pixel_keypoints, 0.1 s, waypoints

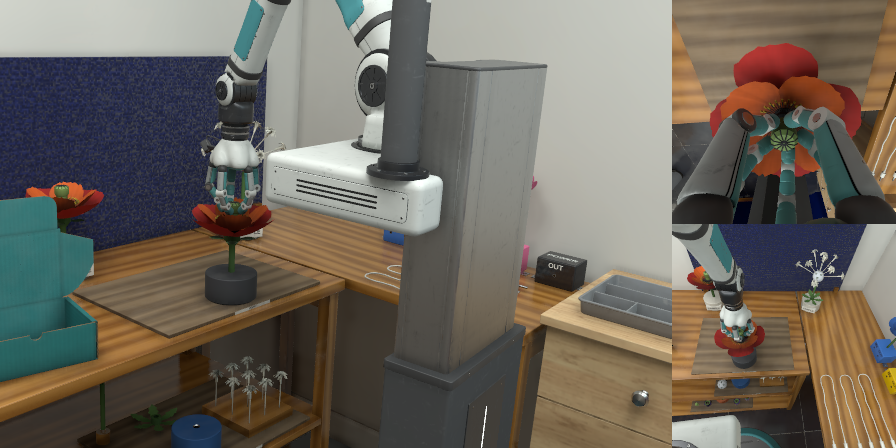R -225 -39 1679, -6 96 26, 99 9 -10, 28, tips 0 -22 147, 19 -12 146, 17 14 147, -8 21 147, -22 -2 147. Camera 641, 6 -96 -26

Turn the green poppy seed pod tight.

R398392500388472500407475500t500500500i500501500m499501500r500500500l499500500
